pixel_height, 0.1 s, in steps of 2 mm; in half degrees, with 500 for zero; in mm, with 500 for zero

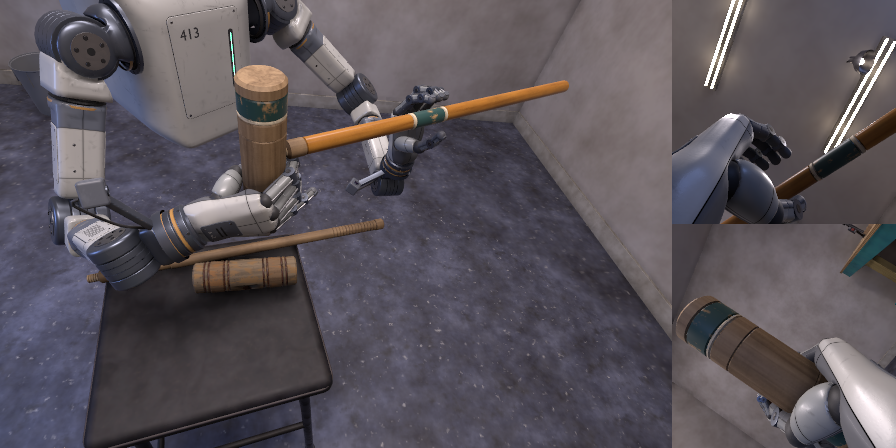R -39 280 370, 41 -25 88, 88 -15 -45, 5, tips 16 36 121, 21 63 123, 3 48 123, -12 55 121, -28 91 108. L 197 284 515, 38 -67 -64, 35 75 -57, 44, tips 15 -17 124, 21 -76 125, 4 -77 125, -12 -77 122, -28 -79 109. Camera 1245, 9 73 68, 99 -12 0

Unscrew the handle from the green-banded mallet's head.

R279154483500500498495t499516494i501498500m501497498r500501500l501498501 L434117481500500500500t500501500i500500500m500500500r500501500l500500500
